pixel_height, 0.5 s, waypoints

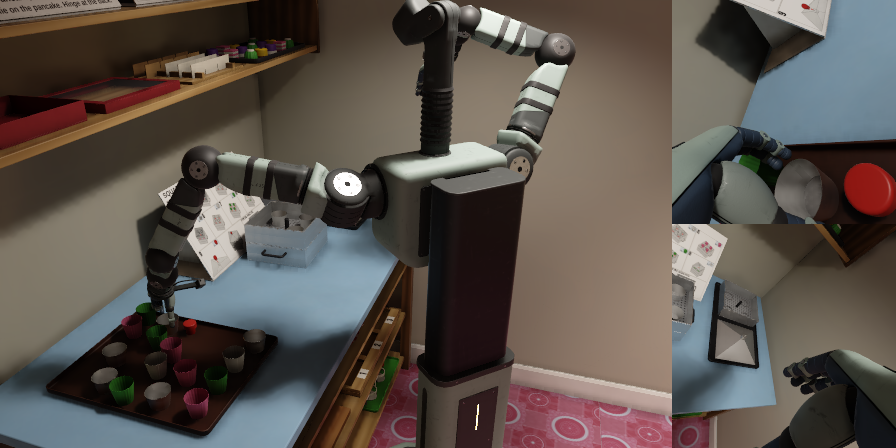R 247 345 1597, 0 100 -1, -41 1 91, 81, tips 13 -10 103, 18 89 104, 3 90 105, -11 90 102. L -449 814 1241, -1 100 0, 48 0 -88, 62, tips 13 -2 105, 20 -77 106, 5 -77 106, -9 -34 55. Base. Camera 863, -1 42 91, 100 3 0

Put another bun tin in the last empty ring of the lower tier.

R428094518 L168318040500500500488t500495500i500507500m500507500r500500500 B500500500
